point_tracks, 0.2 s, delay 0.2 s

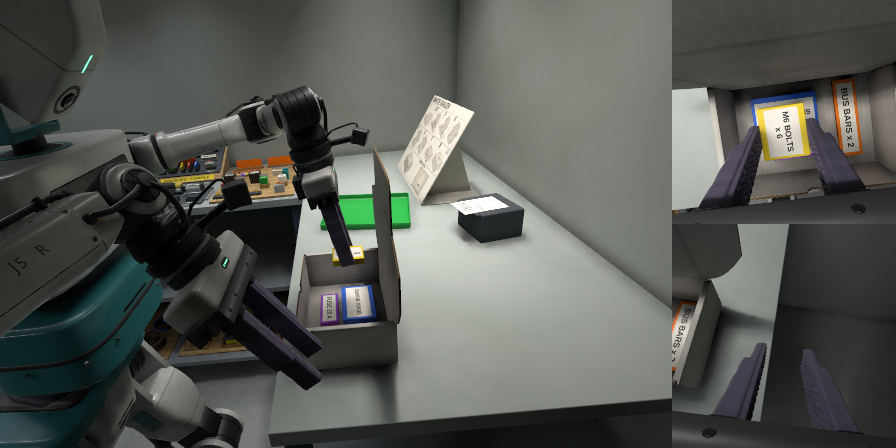R -33 158 448, 65 69 33, 2 41 -91, 39. L 17 48 700, 30 86 40, 2 42 -91, 49. Base. Camera 467, -10 -90 -42
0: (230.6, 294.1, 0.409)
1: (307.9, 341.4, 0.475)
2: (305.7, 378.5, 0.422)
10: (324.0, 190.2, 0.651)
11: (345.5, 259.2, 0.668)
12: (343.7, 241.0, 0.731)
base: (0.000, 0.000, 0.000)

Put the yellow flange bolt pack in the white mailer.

0: (230.5, 294.2, 0.409)
1: (307.9, 341.5, 0.475)
2: (305.6, 378.6, 0.421)
10: (331.4, 203.3, 0.661)
11: (352.3, 270.2, 0.681)
12: (350.1, 252.7, 0.739)
